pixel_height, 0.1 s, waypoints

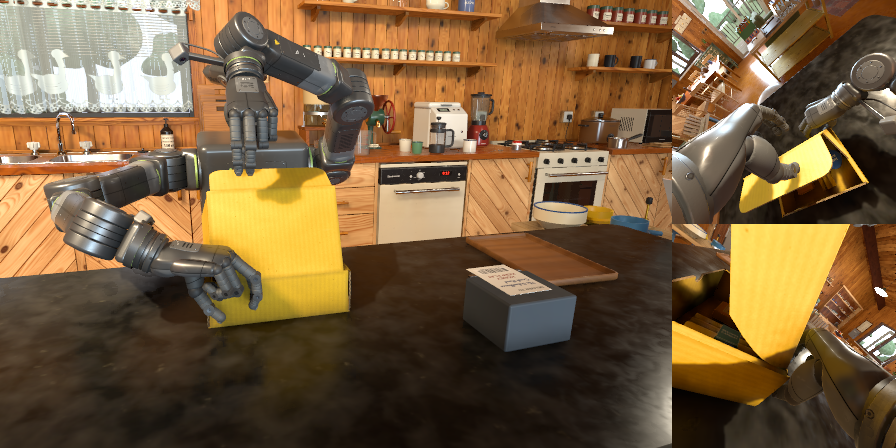R -151 310 642, 42 90 4, 90 -43 9, 40, tips 15 19 124, 24 75 125, 6 74 125, -10 40 66, -22 39 60. L -149 103 731, 0 100 0, -28 0 96, 54, tips 15 -13 124, 24 -81 125, 6 -82 125, -10 -41 66, -21 -39 59. Base. Camera 353, 0 27 96, 100 -1 0

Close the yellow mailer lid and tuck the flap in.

R235306041500499501501t500500500i500500500m500500500r500500500l501499500 L241162250500500500499t500500500r500500500l501500501 B501499500
